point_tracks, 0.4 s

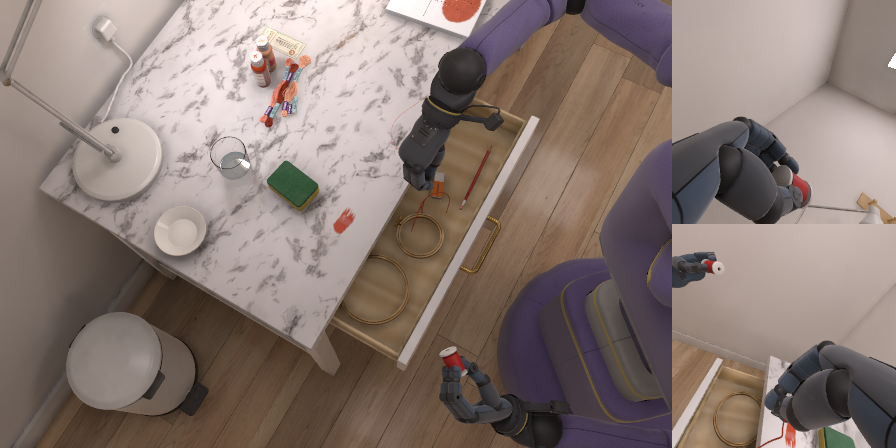R 154 -75 1095, 13 53 84, -76 60 -26, 0, tips 17 40 105, 26 40 106, 7 40 106. L 187 224 969, -48 -87 -6, 74 -44 51, 9, tips 17 -27 105, 26 -51 107, 7 -51 107. Camera 1976, -7 -34 -94
0: (423.3, 134.5, 0.995)
1: (428.0, 176.2, 1.098)
2: (419.7, 182.8, 1.093)
3: (0.017, 0.040, 0.105)
4: (0.026, 0.040, 0.106)
5: (0.007, 0.040, 0.106)
10: (493.9, 436.6, 0.976)
11: (463.2, 364.3, 0.976)
12: (451.0, 375.0, 0.961)
13: (0.017, -0.027, 0.105)
14: (0.026, -0.051, 0.107)
15: (0.007, -0.051, 0.107)

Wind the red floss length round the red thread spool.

0: (417.9, 131.3, 0.929)
1: (433.6, 187.3, 1.014)
2: (423.4, 193.3, 1.010)
3: (0.023, 0.074, 0.081)
4: (0.026, 0.014, 0.086)
5: (0.007, 0.025, 0.097)
10: (494.0, 436.6, 0.975)
11: (461.4, 366.0, 0.974)
12: (453.0, 373.3, 0.964)
13: (0.015, -0.044, 0.099)
14: (0.026, -0.038, 0.100)
15: (0.007, -0.046, 0.105)
